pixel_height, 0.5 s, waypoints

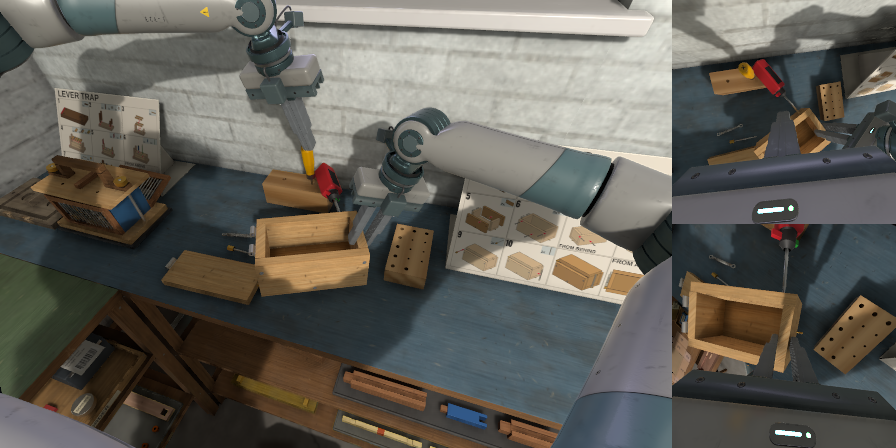R 30 506 468, -34 94 8, 93 33 15, 23. L -70 352 591, 21 96 15, 93 -15 -33, 0. Base. Camera 636, -3 70 71, 100 4 0

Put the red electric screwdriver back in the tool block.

R366244123500499504477 L307141285500500499500 B500499500
